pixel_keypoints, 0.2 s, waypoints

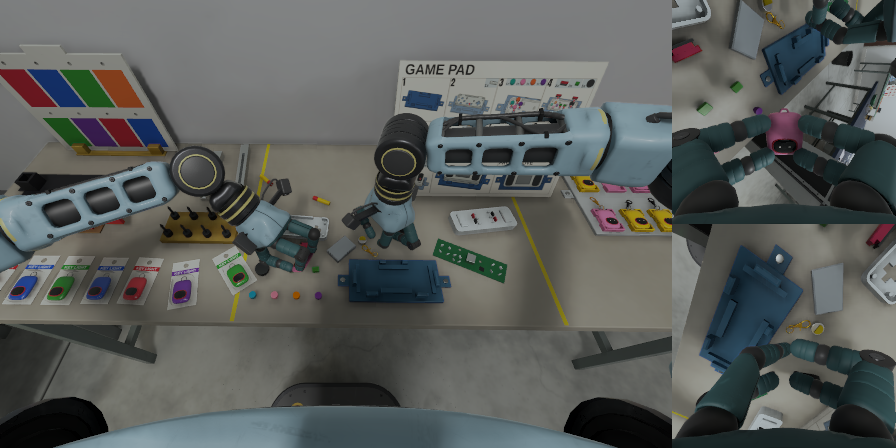R 90 33 561, 0 62 79, -54 -66 52, 0, tips 2 1 132, 19 13 106, -19 13 106, -19 -13 106. L -49 69 491, 64 64 42, 64 -14 -76, 22, tips 18 19 107, 19 -19 107, -19 -17 106, -19 17 106. Base. Head 0 56. Camera 1324, 0 -56 -83

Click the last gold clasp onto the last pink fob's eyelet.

R551457545546532521540522523t500500500i500500501m500500500r500499501 L418489502475558513466558490t500489492i500517487m500515488r500486489 B501500500 E500500
